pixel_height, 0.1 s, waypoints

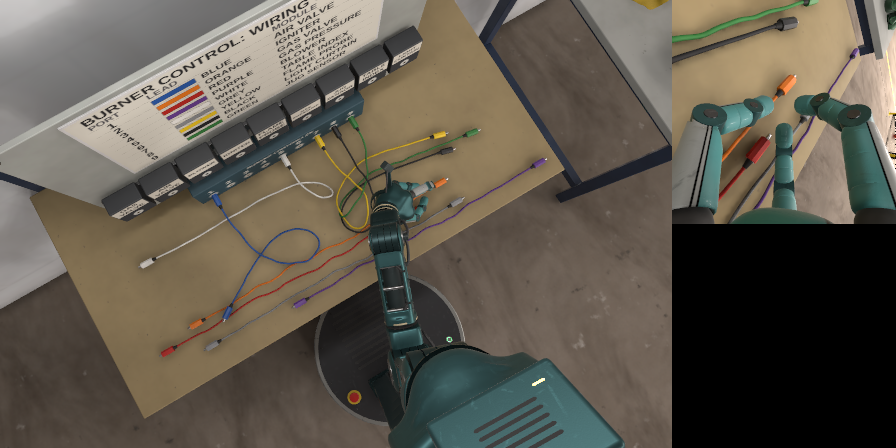R 208 1230 235, 67 63 40, 71 -39 -59, 25, tips 0 -21 152, 18 10 152, -18 10 152. Base. Camera 1281, 0 99 13, 100 0 0

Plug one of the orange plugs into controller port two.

R433185037500499500501t500501500i501500500m501500500 B500500500
